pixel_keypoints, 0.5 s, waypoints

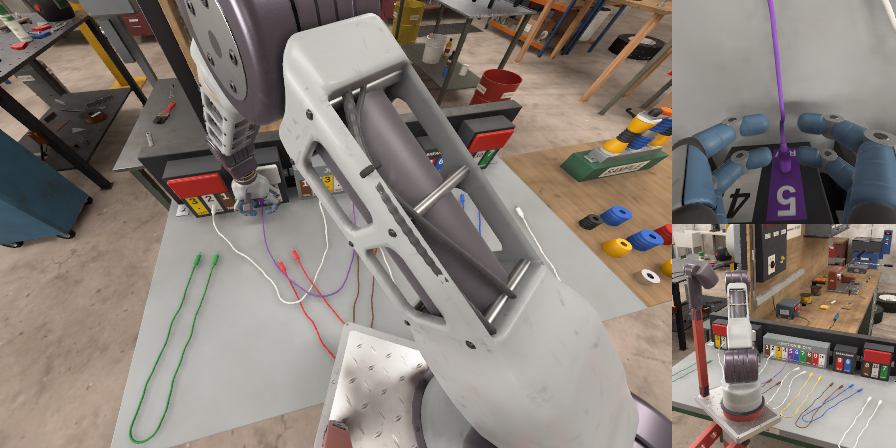R -233 -47 704, -2 50 87, -99 14 -10, 25, tips 18 -21 130, 18 20 131, -18 20 131, -18 -20 130. Base. Head 16 55. Camera 594, 0 -57 -82

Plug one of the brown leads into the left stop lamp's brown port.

R415431432435471441422473443t500501500i500500501m500500500r500501501 B500500500
